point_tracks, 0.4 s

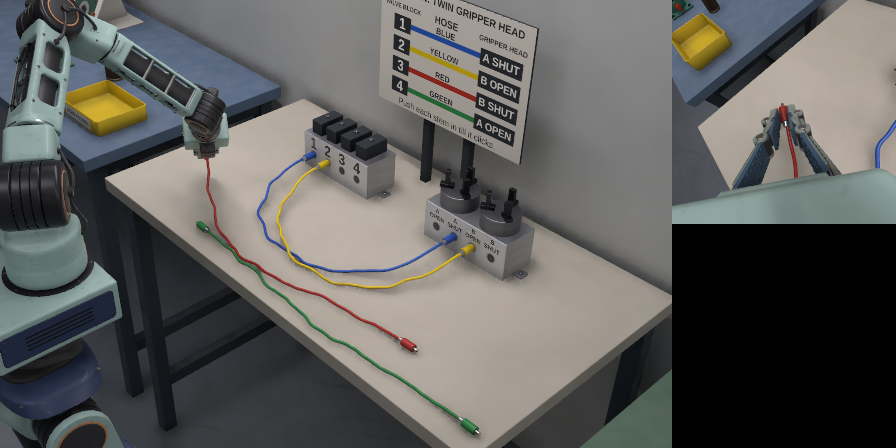R -300 -168 2116, -13 20 97, 98 -10 16, 14. Base. Camera 1156, 0 -82 -57
0: (204.7, 135.0, 2.000)
1: (197.4, 150.7, 2.114)
2: (212.4, 149.4, 2.119)
base: (0.000, 0.000, 0.000)

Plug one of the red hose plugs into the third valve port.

0: (224.7, 140.3, 1.980)
1: (230.9, 155.4, 2.098)
2: (239.5, 155.9, 2.096)
